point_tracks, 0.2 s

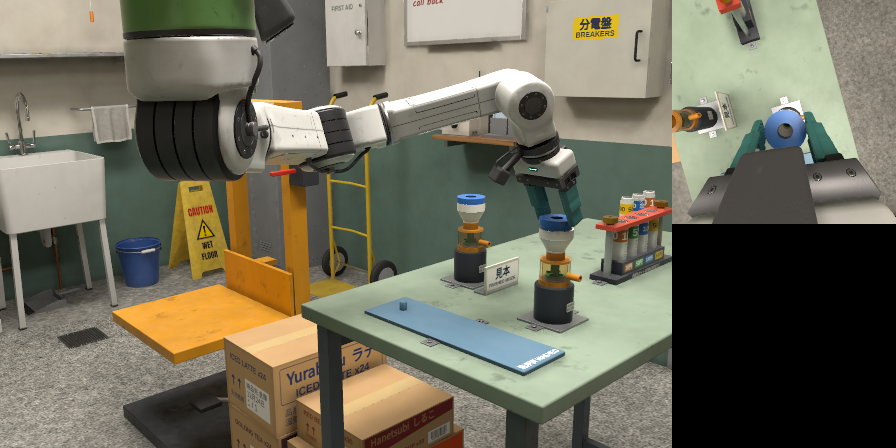R 388 -18 1176, 39 81 44, 55 18 -81, 56. Camera 1326, -3 -97 -23
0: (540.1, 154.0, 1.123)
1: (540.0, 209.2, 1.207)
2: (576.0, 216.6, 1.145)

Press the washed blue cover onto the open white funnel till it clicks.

0: (540.0, 159.0, 1.125)
1: (542.1, 214.3, 1.205)
2: (573.3, 220.9, 1.151)
